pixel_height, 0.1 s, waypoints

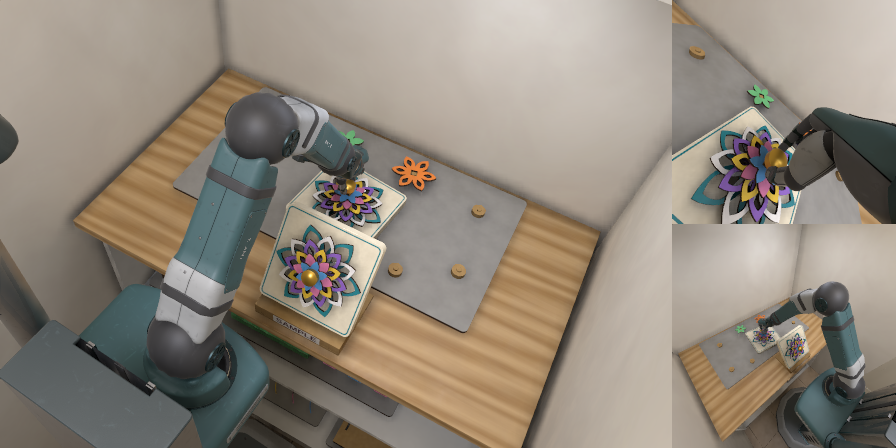R 104 1107 925, 0 100 1, 50 -1 86, 16, tips 15 24 124, 15 66 125, 7 44 63. Base. Camera 1209, 5 81 59, 100 -7 0

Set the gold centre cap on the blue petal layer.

R348183095499501500485t500511497i501490497m500500501 B500500501
